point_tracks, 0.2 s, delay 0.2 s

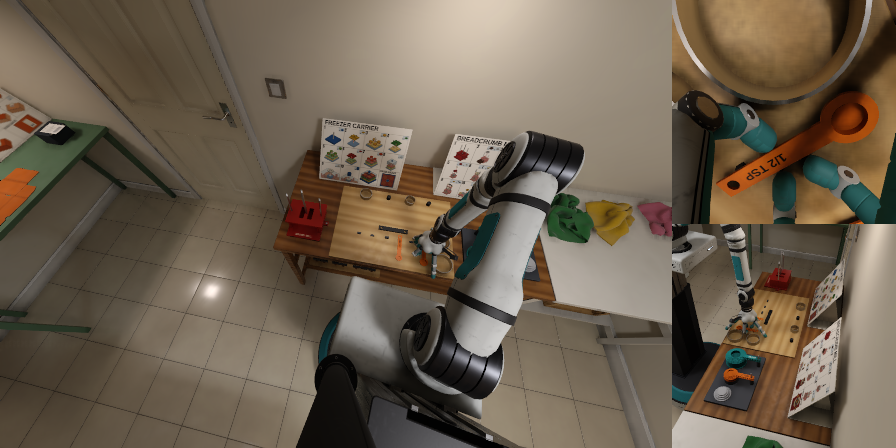R 394 123 1010, 0 47 88, -98 -16 9, 28, tips 0 -22 132, 113 -36 129, 13 18 132, -13 18 132, -113 -37 129. Base. Camera 963, 0 -47 -88
0: (432.5, 239.7, 0.904)
1: (427.8, 251.3, 1.008)
2: (416.9, 249.4, 1.012)
3: (0.000, -0.022, 0.132)
4: (0.113, -0.036, 0.129)
5: (0.013, 0.018, 0.132)
6: (-0.013, 0.018, 0.132)
7: (-0.113, -0.037, 0.129)
base: (0.000, 0.000, 0.000)

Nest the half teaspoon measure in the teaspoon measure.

0: (432.6, 239.6, 0.904)
1: (426.6, 251.1, 1.009)
2: (418.2, 249.6, 1.012)
3: (0.000, -0.017, 0.132)
5: (0.010, 0.014, 0.132)
6: (-0.010, 0.014, 0.132)
7: (-0.112, -0.037, 0.129)
